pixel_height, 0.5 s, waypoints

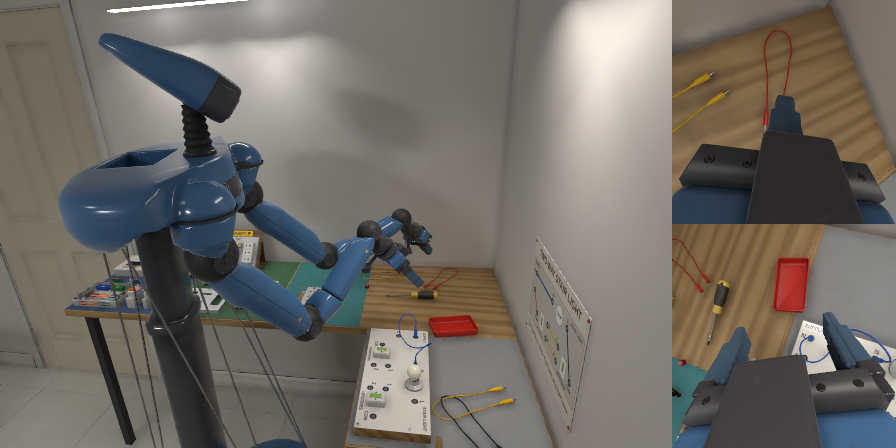R 204 650 1189, 60 78 21, 29 3 -96, 89. L 330 730 1530, 54 77 34, 69 -17 -71, 0. Base. Camera 888, -2 36 93, 100 6 0

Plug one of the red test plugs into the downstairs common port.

R410274237 L428270059502497525524 B500500500
